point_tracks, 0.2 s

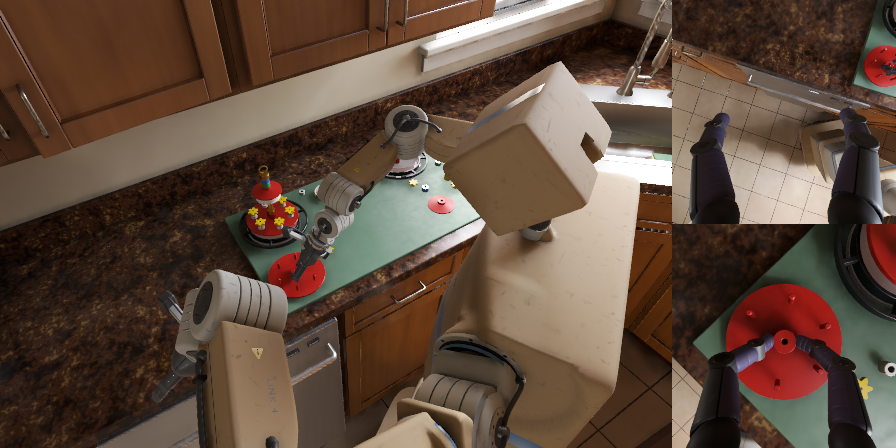R -101 119 1136, -41 55 73, 28 -68 68, 21, tips 0 -19 146, 0 19 146. L -215 212 686, -33 43 84, 63 -56 53, 126, tips 0 75 146, 0 -74 147. Base. Camera 917, -4 -71 -70
0: (313.4, 245.3, 1.049)
1: (293.2, 275.3, 1.122)
2: (298.6, 263.2, 1.150)
3: (0.000, -0.019, 0.146)
4: (0.000, 0.019, 0.146)
10: (202.6, 343.7, 0.584)
11: (232.4, 326.4, 0.724)
12: (157.3, 394.9, 0.647)
13: (0.000, 0.075, 0.146)
14: (0.000, -0.074, 0.147)
base: (0.000, 0.000, 0.000)

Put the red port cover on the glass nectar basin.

0: (314.7, 240.8, 1.044)
1: (295.4, 268.9, 1.123)
2: (299.1, 261.0, 1.141)
3: (0.000, -0.003, 0.140)
4: (0.000, -0.002, 0.138)
10: (202.5, 343.6, 0.585)
11: (232.3, 326.4, 0.724)
12: (157.2, 394.9, 0.647)
